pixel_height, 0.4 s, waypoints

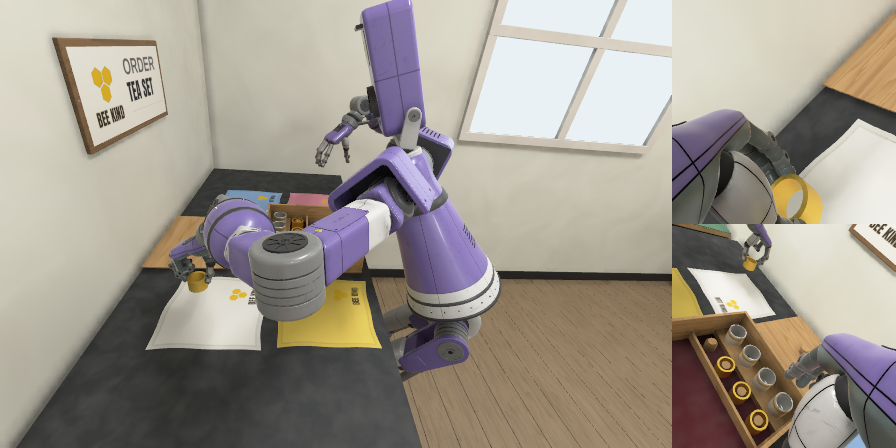R 32 366 1119, 0 100 0, -82 0 -58, 96, tips 15 -12 123, 21 106 124, 4 106 125, -13 107 122. L -290 512 595, 0 100 0, 98 0 -17, 37, tips 15 -20 124, 24 -72 125, 6 -73 125, -10 -44 55. Base. Camera 648, 5 49 87, 100 -10 0

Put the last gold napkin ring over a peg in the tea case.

Rt500500500i500500500m500500500r500500500 L220264139500550500486t501483497i499509498m500510497r500500500 B500500500
